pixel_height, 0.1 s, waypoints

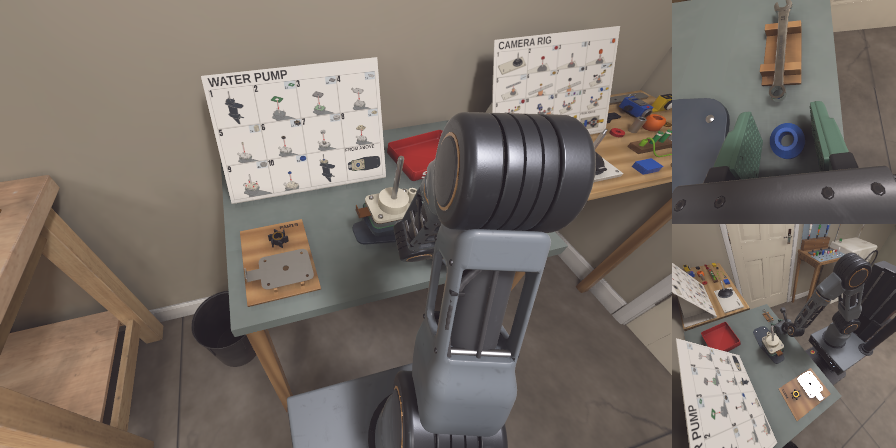R 296 566 439, 79 51 34, 40 0 -92, 46. Base. Head -14 49. Camera 590, 0 75 66, 100 0 0

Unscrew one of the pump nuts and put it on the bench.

R468243024500500499506 E501499
